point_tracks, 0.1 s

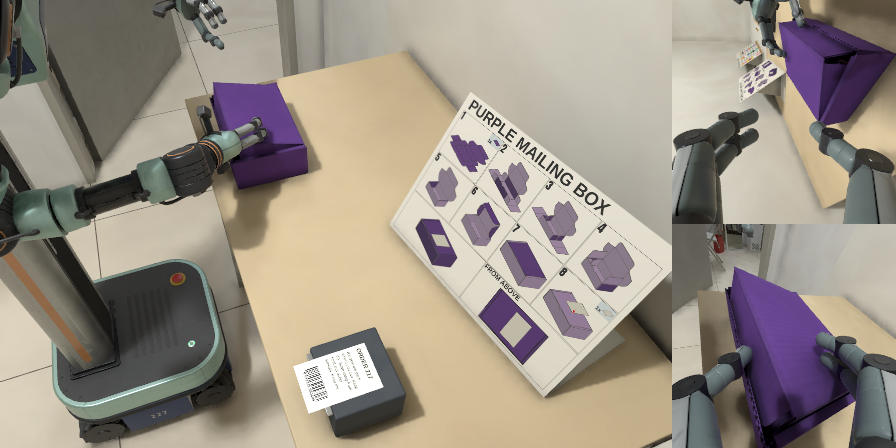R -202 -192 1113, 21 -43 88, 94 -17 -30, 68, tips 0 -42 145, 12 40 146, -12 46 146. L -264 -429 1199, 67 72 -21, -14 40 91, 53, tips 0 35 146, 12 -34 146, -12 -34 147. Base. Camera 1623, -1 -65 -76
0: (214.3, 148.5, 1.008)
1: (219.2, 135.2, 1.126)
2: (256.6, 125.8, 1.100)
3: (0.000, -0.042, 0.145)
4: (0.012, 0.040, 0.146)
5: (-0.012, 0.046, 0.146)
10: (184.0, -2.8, 1.224)
11: (217.6, 42.4, 1.232)
12: (215.7, 19.0, 1.166)
13: (0.000, 0.035, 0.146)
14: (0.012, -0.034, 0.146)
15: (-0.012, -0.034, 0.147)
base: (0.000, 0.000, 0.000)

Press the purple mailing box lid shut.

0: (217.6, 143.7, 1.002)
1: (220.3, 132.3, 1.119)
2: (252.7, 128.1, 1.107)
3: (0.000, -0.032, 0.145)
4: (0.012, 0.033, 0.146)
5: (-0.012, 0.034, 0.146)
10: (184.1, -2.9, 1.223)
11: (217.7, 42.2, 1.231)
12: (215.9, 19.0, 1.166)
15: (-0.012, -0.034, 0.146)
